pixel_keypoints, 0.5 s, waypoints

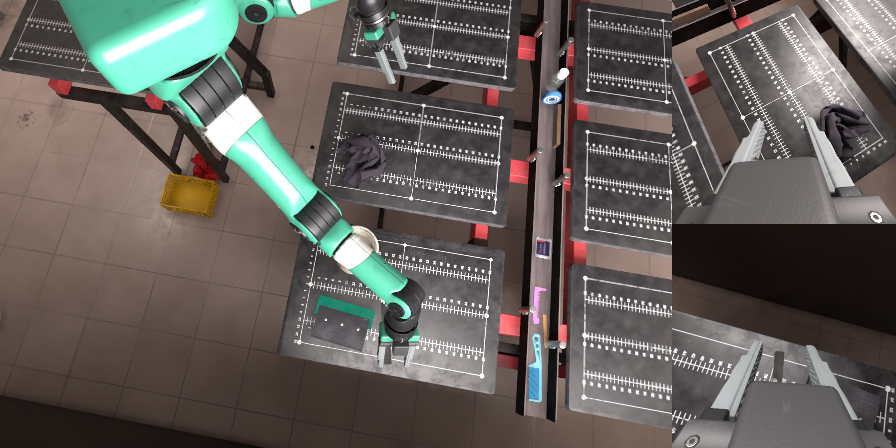R 135 323 916, 1 74 67, -100 1 0, 50. L 158 -395 1009, 43 56 71, -58 77 -27, 46. Base. Camera 1117, 0 -25 -97

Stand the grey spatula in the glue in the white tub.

R555659622564696613537697613 L540252604
